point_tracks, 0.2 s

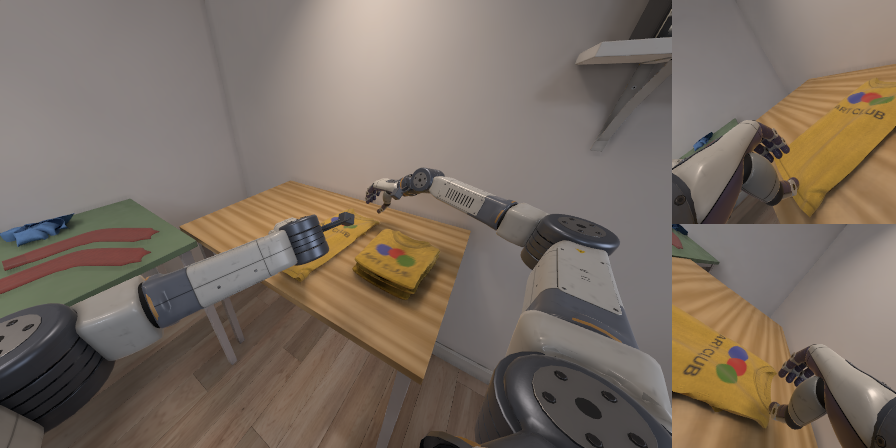R 139 -68 808, -23 61 76, -61 -70 38, 38, tips 15 20 125, 21 73 126, 4 73 125, -12 73 122, -27 75 109. L -103 64 596, -4 60 80, 51 70 -50, 37, tips 15 -21 124, 21 -73 126, 4 -73 126, -13 -73 122, -28 -75 109. Base. Head -36 32. Camera 463, 0 -85 -52
0: (386.9, 178.7, 0.717)
1: (378.9, 209.5, 0.797)
2: (368.1, 198.8, 0.819)
3: (0.015, 0.020, 0.125)
4: (0.021, 0.073, 0.126)
5: (0.004, 0.073, 0.125)
6: (-0.012, 0.073, 0.122)
7: (-0.027, 0.075, 0.109)
10: (291.2, 219.5, 0.500)
11: (301.0, 255.4, 0.582)
12: (291.9, 239.2, 0.610)
13: (0.015, -0.021, 0.124)
14: (0.021, -0.073, 0.126)
15: (0.004, -0.073, 0.126)
16: (-0.013, -0.073, 0.122)
17: (-0.028, -0.075, 0.109)
base: (0.000, 0.000, 0.000)
head: (-0.621, 0.550)

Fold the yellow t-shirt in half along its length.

0: (384.1, 176.9, 0.708)
1: (376.7, 208.6, 0.786)
2: (366.6, 197.6, 0.811)
3: (0.015, 0.020, 0.124)
4: (0.020, 0.074, 0.125)
6: (-0.013, 0.074, 0.122)
10: (284.6, 213.2, 0.508)
11: (296.1, 250.8, 0.586)
12: (289.0, 234.5, 0.618)
16: (-0.013, -0.072, 0.122)
17: (-0.027, -0.075, 0.109)
head: (-0.618, 0.551)
